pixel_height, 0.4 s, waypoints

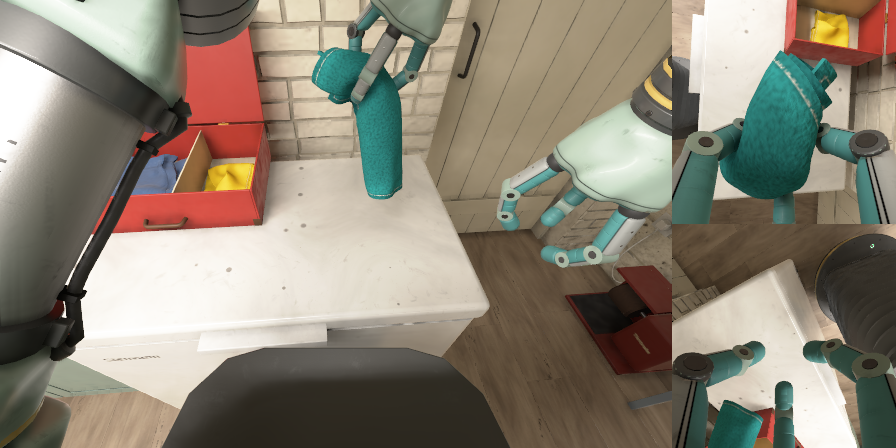R 232 250 215, -5 99 14, -79 4 -62, 40, tips 0 -28 147, 24 14 146, -24 14 147. L 38 174 417, -42 89 15, -56 -39 73, 29, tips 0 23 147, 19 -11 146, -19 -11 146. Base. Head 0 48. Camera 529, 0 75 67, 100 0 0

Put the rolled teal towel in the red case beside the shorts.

R539227279500500500501t500501500i500501500m500500500 L363087354500500500499t500499499i500501500m501500500 B497606390
